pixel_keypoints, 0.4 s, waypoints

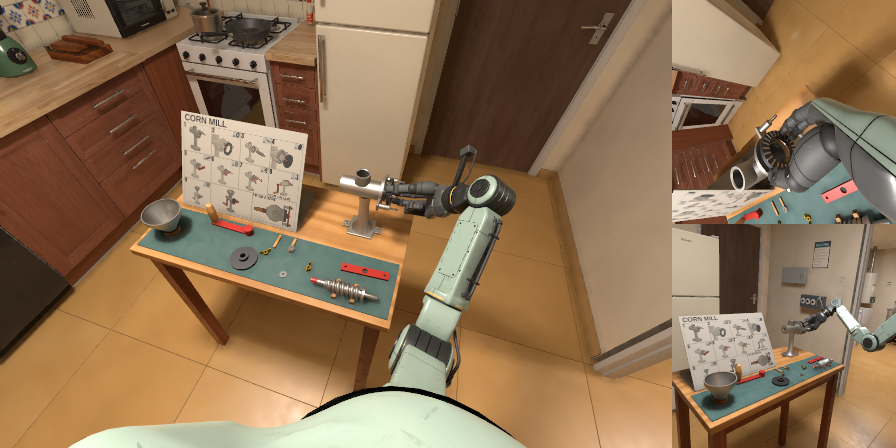R 157 -84 818, -90 -13 42, 40 17 90, 64, tips 19 22 148, 31 103 150, 8 107 150, -13 51 68. Base. Head 31 49. Camera 739, 0 -66 -75

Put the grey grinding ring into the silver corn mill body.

R599459504550447512556457496t505532492i499484499m499481497r500501499 B500500499 E499500
